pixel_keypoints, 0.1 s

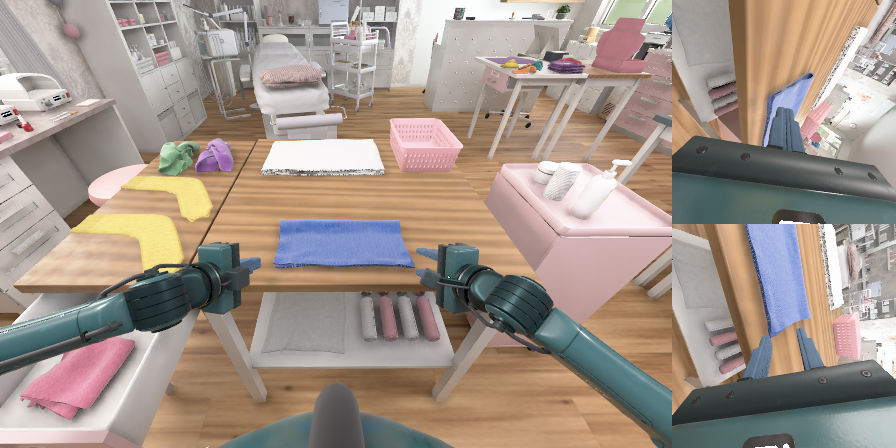R 181 80 555, -29 -13 95, -1 -99 -14, 35. L -168 80 543, 29 -9 95, 0 -100 -9, 0. Base. Head 0 40. Camera 1278, 0 -77 -64

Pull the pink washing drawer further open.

R630582496585585501587521492 L355583454398557472398573468 B500500500
